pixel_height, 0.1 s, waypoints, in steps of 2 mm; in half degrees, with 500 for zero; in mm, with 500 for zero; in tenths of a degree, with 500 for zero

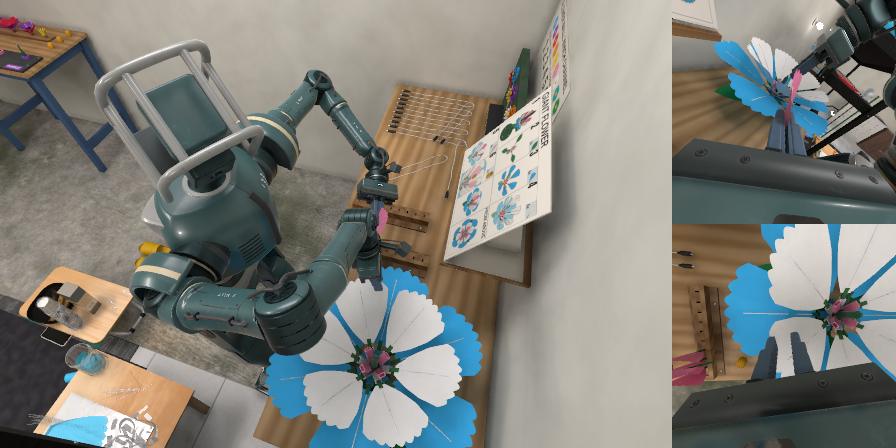R 76 827 427, 24 96 -16, -8 -14 -99, 20. L 89 837 616, -3 19 -98, -93 -35 -4, 2. Base. Camera 1877, -3 81 59, 100 3 0

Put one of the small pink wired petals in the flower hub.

R375262534497495489501 L390225531500498500499 B500500500
